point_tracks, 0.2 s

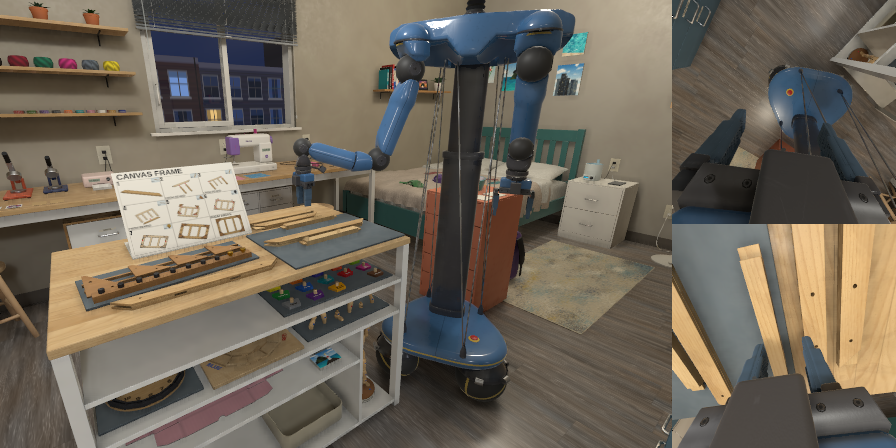R -134 -92 1478, 0 95 31, -61 -24 76, 46. L 617 -39 1246, 1 95 31, -92 -12 38, 94. Base. Camera 472, -1 -95 -31
0: (302.3, 172.5, 1.441)
1: (307.4, 202.6, 1.453)
2: (298.9, 199.5, 1.503)
10: (515.1, 178.5, 1.208)
11: (492.3, 210.4, 1.268)
12: (528.0, 213.9, 1.224)
base: (0.000, 0.000, 0.000)

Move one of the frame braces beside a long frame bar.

0: (307.2, 172.3, 1.428)
1: (312.5, 202.6, 1.440)
2: (303.8, 199.6, 1.490)
10: (515.0, 178.4, 1.208)
11: (492.2, 210.3, 1.268)
12: (527.9, 213.8, 1.224)
